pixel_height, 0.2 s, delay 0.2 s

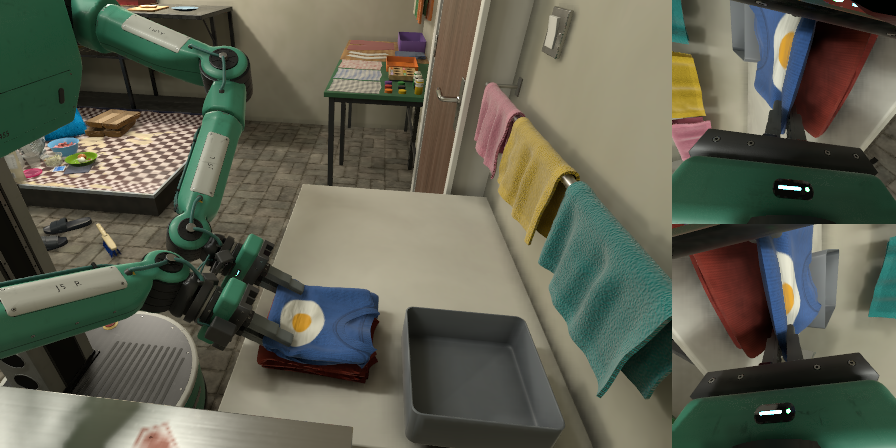R -72 507 429, 86 49 -10, 49 -87 -5, 8. L -62 504 542, 87 48 -9, -48 88 5, 8. Base. Camera 571, 1 55 84, 100 -3 0

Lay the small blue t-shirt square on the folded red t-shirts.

R281341062500500499498 L294290066500500498498 B500500500
